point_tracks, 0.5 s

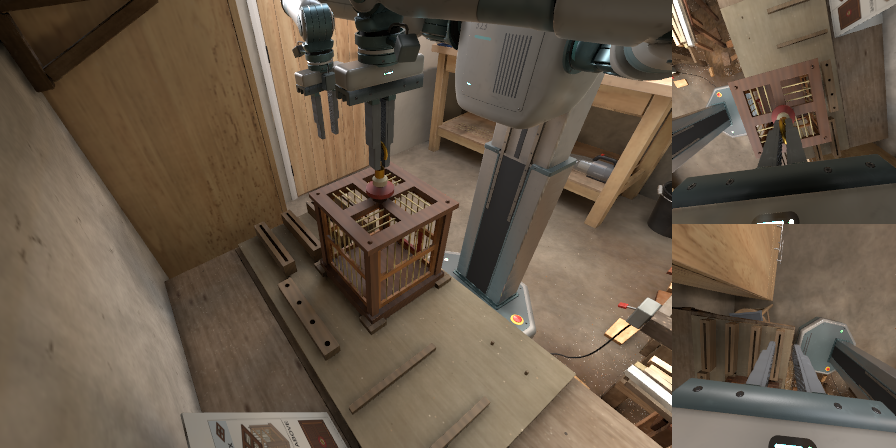R -22 -259 881, 9 76 65, 83 -42 37, 32. L 78 -115 567, 9 76 65, -90 34 -28, 8. Base. Camera 623, -9 -75 -65
0: (322.2, 85.9, 0.803)
1: (319.3, 133.4, 0.871)
2: (335.1, 127.6, 0.891)
10: (378.6, 90.4, 0.489)
11: (371.7, 161.3, 0.563)
12: (385.0, 156.9, 0.571)
base: (0.000, 0.000, 0.000)

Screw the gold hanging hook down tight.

0: (322.1, 86.0, 0.803)
1: (319.2, 133.4, 0.871)
2: (335.0, 127.7, 0.891)
10: (378.4, 91.0, 0.490)
11: (361.8, 164.8, 0.559)
12: (394.5, 154.2, 0.577)
